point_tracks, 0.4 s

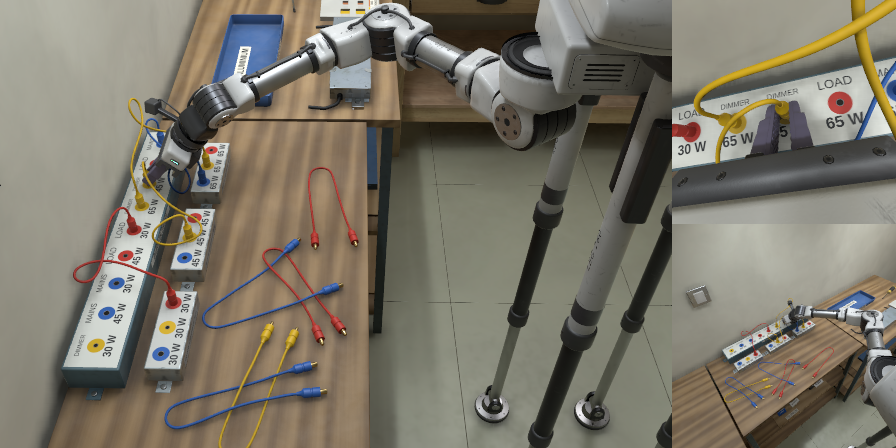R -370 -97 1429, -67 54 52, 2 -68 73, 13. Base. Camera 1804, -1 -73 -69
0: (183.1, 138.7, 1.367)
1: (148.0, 179.9, 1.417)
2: (151.6, 169.3, 1.441)
base: (0.000, 0.000, 0.000)

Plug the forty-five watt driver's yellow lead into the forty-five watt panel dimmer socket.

0: (183.0, 138.6, 1.367)
1: (147.2, 182.3, 1.412)
2: (152.3, 166.9, 1.447)
